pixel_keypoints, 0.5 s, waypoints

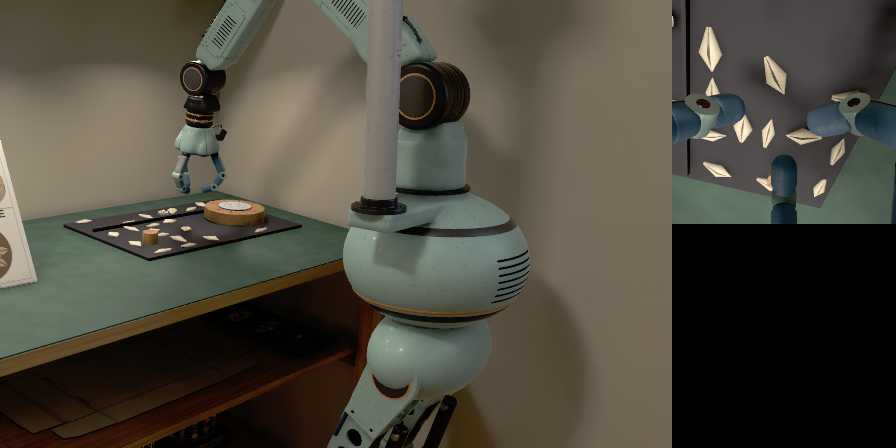R -316 -74 1805, -14 93 33, 55 35 -76, 41, tips 0 -36 138, 21 12 133, -22 13 133. Base. Camera 518, 9 -96 -25

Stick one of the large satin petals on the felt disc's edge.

R355376512348451506356459511t500509495i495497497m506496497 B499500500
